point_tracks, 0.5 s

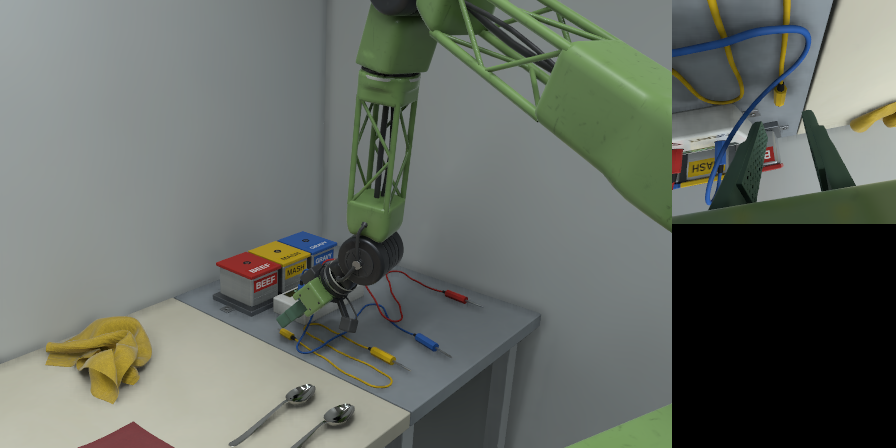R -90 177 1339, -62 53 58, -53 27 -81, 40. Base. Camera 662, 3 -94 -34
0: (326.3, 286.5, 1.269)
1: (296.4, 310.8, 1.363)
2: (278.2, 322.7, 1.315)
base: (0.000, 0.000, 0.000)

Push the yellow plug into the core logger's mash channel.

0: (322.1, 303.9, 1.280)
1: (291.5, 327.7, 1.370)
2: (276.2, 338.0, 1.330)
